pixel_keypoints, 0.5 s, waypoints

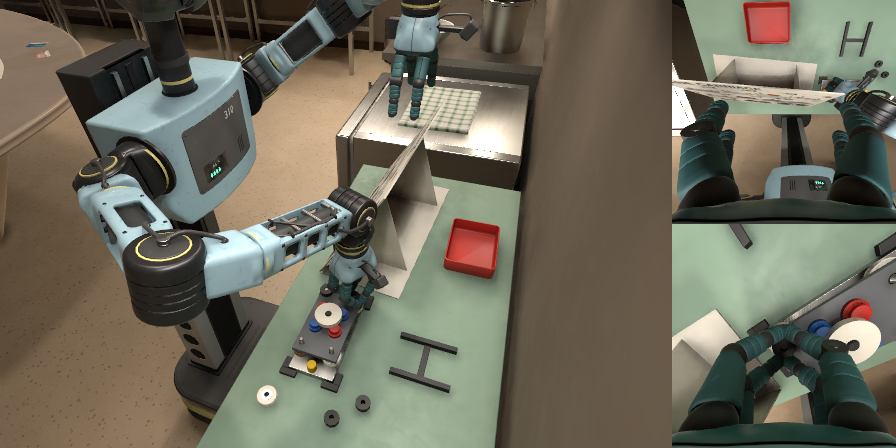R 36 142 841, 5 74 67, -81 42 -41, 0, tips 19 -5 130, 19 6 131, -19 5 130, -19 -6 130. L 136 -229 740, 4 74 67, -37 63 -68, 112, tips 19 66 131, 19 -66 131, -19 -66 131, -19 66 131. Base. Camera 729, -5 -74 -67

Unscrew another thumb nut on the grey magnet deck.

R515541500524604495510604505t500494501i500506500m500507501r500494501 L582197500566330500584283500 B500500500
